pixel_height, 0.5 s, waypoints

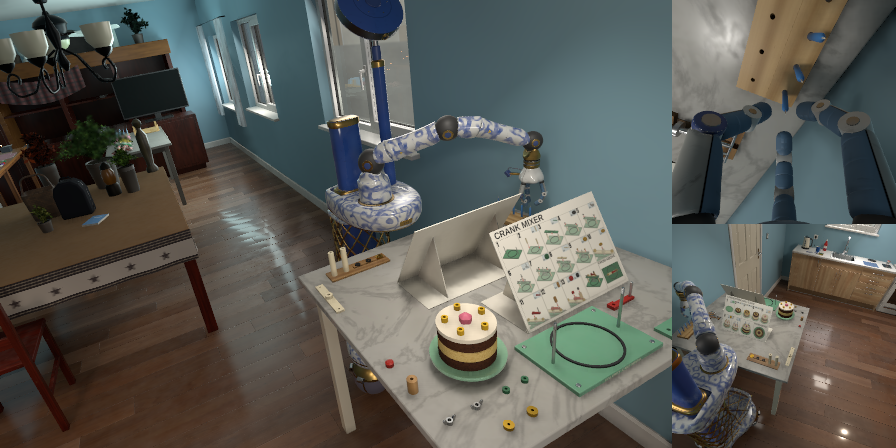R 671 775 1654, 0 100 1, 91 0 41, 30, tips 0 -23 146, 20 11 146, -20 12 146. Base. Camera 876, -7 41 91, 99 16 0

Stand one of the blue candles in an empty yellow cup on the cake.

R530211054500500500500t500501500i499500500m500500500
